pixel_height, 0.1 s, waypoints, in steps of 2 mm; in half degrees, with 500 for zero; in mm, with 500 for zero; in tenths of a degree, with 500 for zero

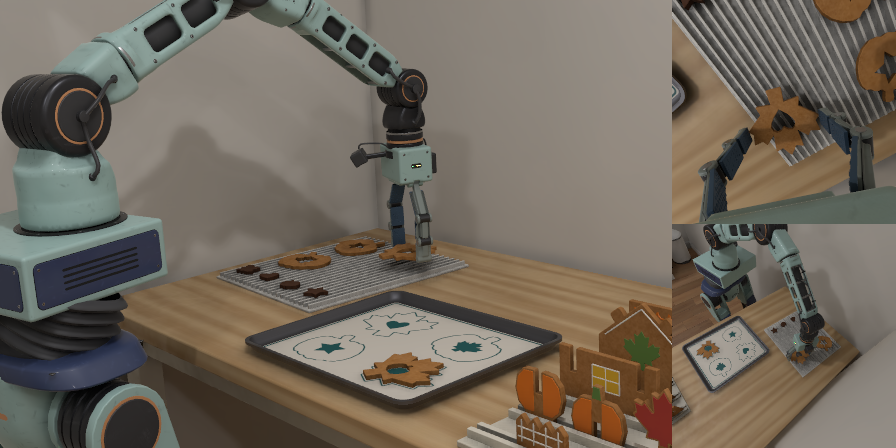R 101 445 1701, 0 100 1, -31 -1 95, 106. Base. Camera 1335, -2 23 97, 100 7 0

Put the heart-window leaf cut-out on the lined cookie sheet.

R406252444500492500499 B500500500
